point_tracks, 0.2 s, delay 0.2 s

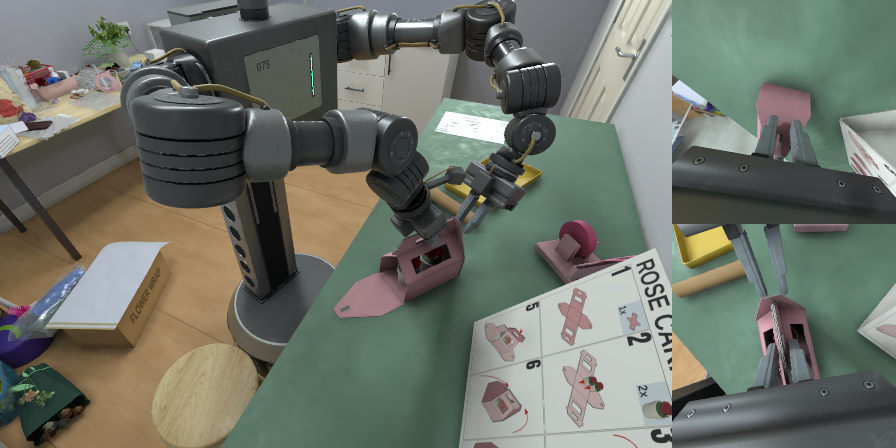R 186 25 668, 45 48 75, 48 58 -66, 16. L 269 1 707, -43 81 40, 48 58 -66, 19. Base. Camera 585, -2 -74 -67
0: (411.8, 204.0, 0.577)
1: (422.2, 230.0, 0.680)
2: (434.3, 241.2, 0.656)
10: (498.0, 174.0, 0.658)
11: (469.4, 228.9, 0.694)
12: (455.8, 218.0, 0.720)
base: (0.000, 0.000, 0.000)

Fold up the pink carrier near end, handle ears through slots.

0: (390.0, 207.9, 0.555)
1: (403.8, 233.8, 0.659)
2: (416.6, 246.4, 0.633)
10: (503.6, 155.3, 0.627)
11: (473.5, 213.7, 0.663)
12: (459.1, 203.0, 0.688)
